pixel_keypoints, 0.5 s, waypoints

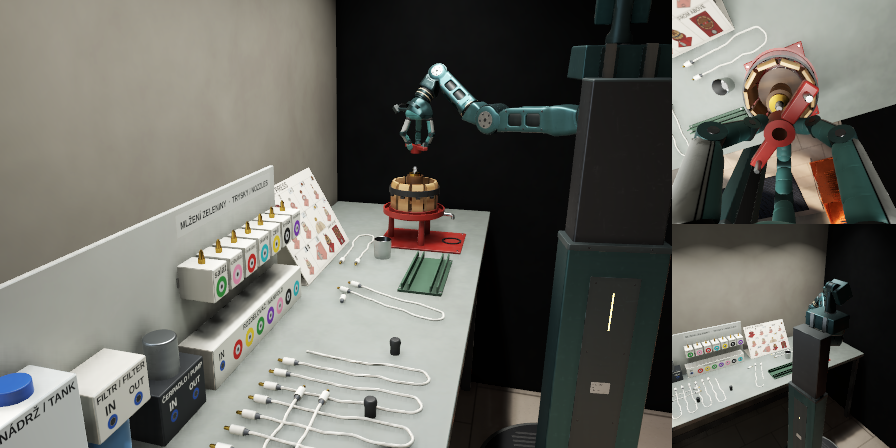R 283 -270 1917, 0 96 29, 92 -12 37, 27, tips 0 -29 152, 17 10 152, -15 9 151. Base. Camera 637, -1 -96 -29

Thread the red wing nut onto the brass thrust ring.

R582346505576400506584398503t500528486i472478478m525484483 B500500500
